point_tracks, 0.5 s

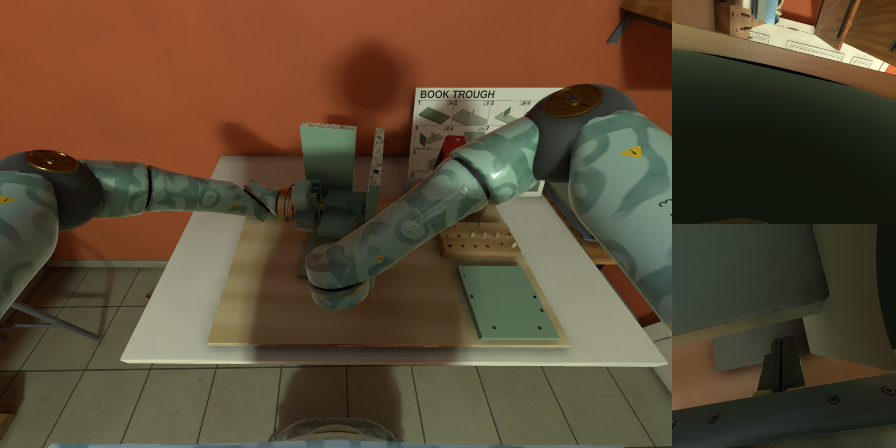R 20 93 541, 8 14 99, 99 13 -10, 0. L 40 -23 509, 99 12 -11, -1 -63 -77, 15. Base. Head 0 50. Camera 556, 0 -64 -77
0: (340.7, 269.4, 0.422)
1: (339.5, 266.2, 0.542)
2: (348.9, 267.6, 0.540)
10: (296.7, 204.8, 0.522)
11: (355.4, 205.6, 0.496)
12: (354.5, 217.1, 0.523)
base: (0.000, 0.000, 0.000)
head: (0.003, 0.872)

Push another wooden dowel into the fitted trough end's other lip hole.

0: (338.2, 270.5, 0.427)
1: (337.6, 267.1, 0.546)
2: (346.9, 268.5, 0.544)
10: (296.8, 205.1, 0.523)
11: (355.1, 208.1, 0.502)
12: (354.6, 214.8, 0.518)
